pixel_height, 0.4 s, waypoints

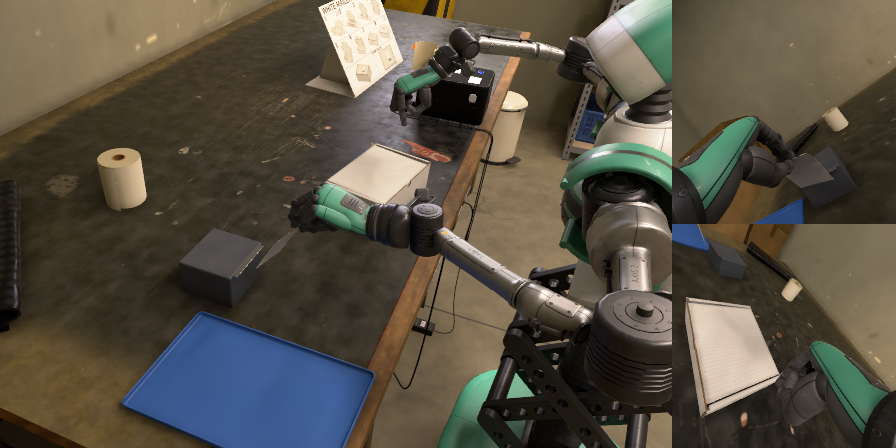R 200 590 1255, -9 100 -2, -99 -9 -14, 0, tips 22 45 81, 17 48 124, 6 44 75, -10 40 66, -22 39 61. L -27 560 773, -66 70 26, 65 71 -26, 0, tips 15 -39 123, 23 -48 125, 6 -52 125, -10 -42 56, -22 -42 51. Base. Camera 748, 3 59 81, 100 -5 0

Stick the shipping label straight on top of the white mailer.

R399122153497486494500t499499499i500499500m500500499r500500500l500500499 L324183220500500500501t502492497i498506497m500502499r500500500l500500500 B500500500
